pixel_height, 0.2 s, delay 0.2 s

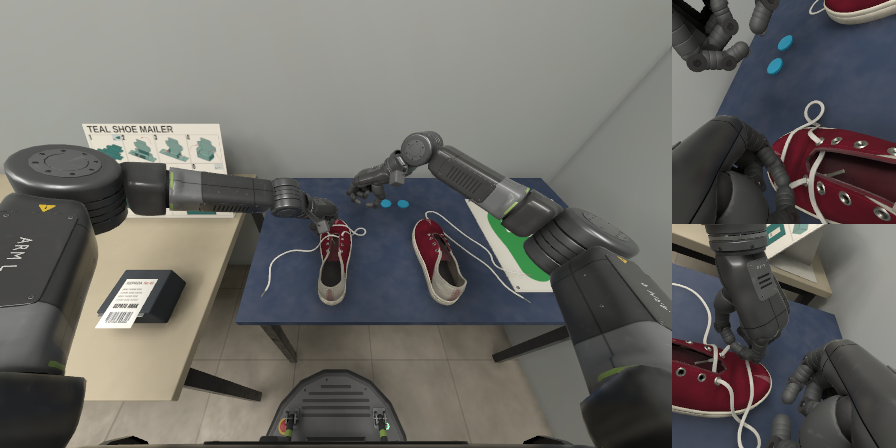R 78 451 459, -4 100 -8, -88 0 47, 3, tips 17 34 107, 18 60 108, 6 43 74, -10 40 67, -21 39 60. L -33 528 434, -3 100 4, -70 0 -71, 0, tips 18 -38 107, 19 -51 108, 6 -45 65, -10 -42 58, -22 -41 52. Base. Head 0 46. Camera 602, 0 76 65, 100 0 0

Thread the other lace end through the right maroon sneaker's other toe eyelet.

R362205151500500500499t500500500i500499500m500501500r500500500l500500500 L325229073t501494497i501505497m500500500r500500499l501501501 B500500500
